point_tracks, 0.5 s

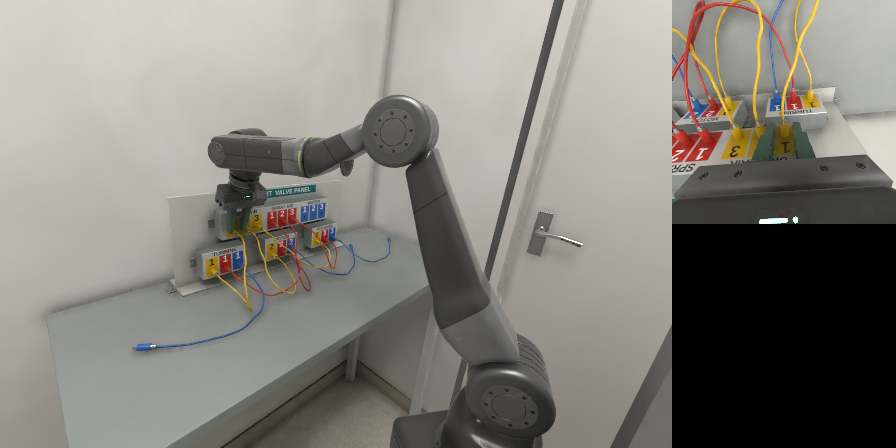R -260 8 798, -29 82 50, -71 17 -69, 24. Base. Camera 1298, 8 -95 -31
0: (242.0, 185.7, 0.738)
1: (243.4, 224.4, 0.813)
2: (227.6, 227.4, 0.782)
base: (0.000, 0.000, 0.000)

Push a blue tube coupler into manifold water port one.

0: (236.5, 182.5, 0.684)
1: (237.3, 224.0, 0.759)
2: (219.9, 228.0, 0.724)
